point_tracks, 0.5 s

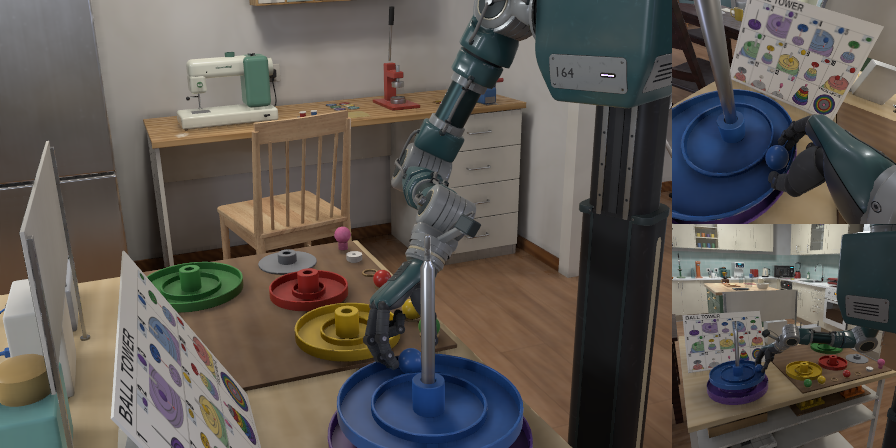R 105 189 1051, 17 98 -6, -94 14 -30, 42, tips 15 18 125, 23 75 125, 7 75 125, -10 40 65, -21 39 60. Base. Camera 616, -5 -94 -33
0: (393.7, 272.0, 1.058)
1: (427.4, 350.0, 1.061)
2: (388.3, 358.5, 1.042)
3: (0.015, 0.018, 0.125)
4: (0.023, 0.075, 0.125)
5: (0.007, 0.075, 0.125)
6: (-0.010, 0.040, 0.065)
7: (-0.021, 0.039, 0.060)
base: (0.000, 0.000, 0.000)

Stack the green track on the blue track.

0: (354.4, 232.8, 1.124)
1: (387.8, 308.5, 1.118)
2: (334.7, 313.2, 1.106)
3: (0.015, 0.007, 0.124)
4: (0.023, 0.085, 0.125)
5: (0.007, 0.085, 0.125)
6: (-0.010, 0.040, 0.066)
